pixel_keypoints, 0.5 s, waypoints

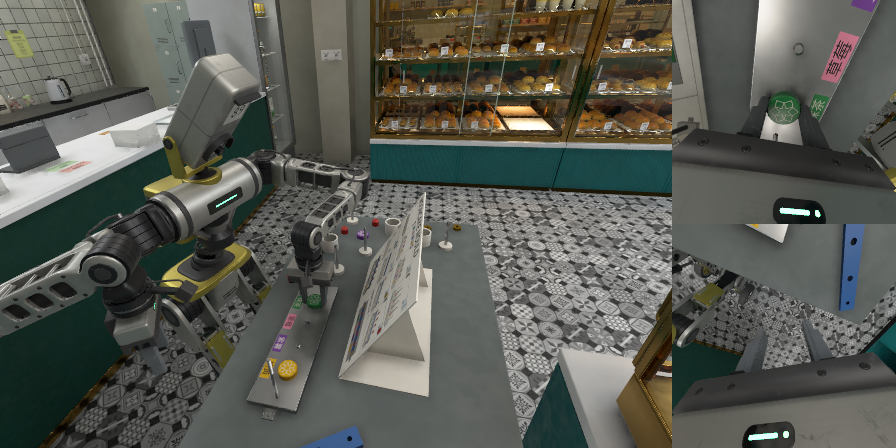R -311 229 594, 6 85 52, 36 47 -81, 49. L -58 204 913, 6 85 52, -97 -8 23, 43. Base. Camera 1529, -6 -85 -52

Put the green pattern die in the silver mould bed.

R299618500 L473562503470611501487615504 B500500500
